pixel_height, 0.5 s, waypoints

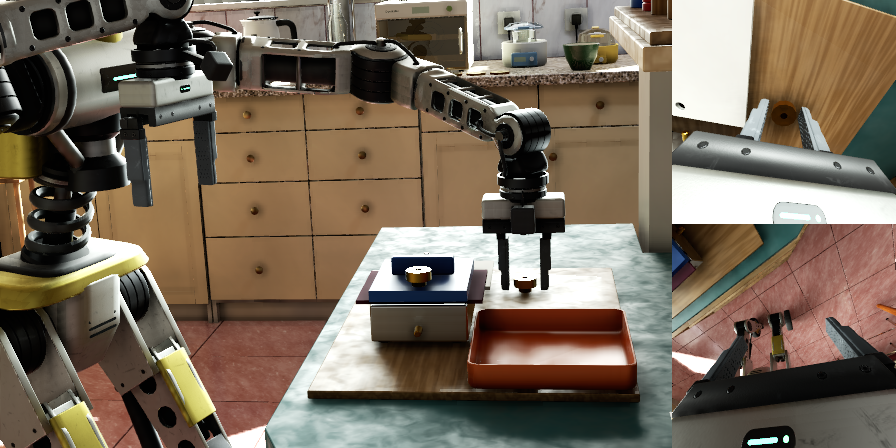R -192 226 1225, 0 100 0, -47 0 -88, 110. L 238 443 1507, 0 100 0, 98 0 -18, 42. Base. Camera 469, -1 22 97, 100 6 0

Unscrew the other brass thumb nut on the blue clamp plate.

R175183243 L524269040500501500499 B500500500
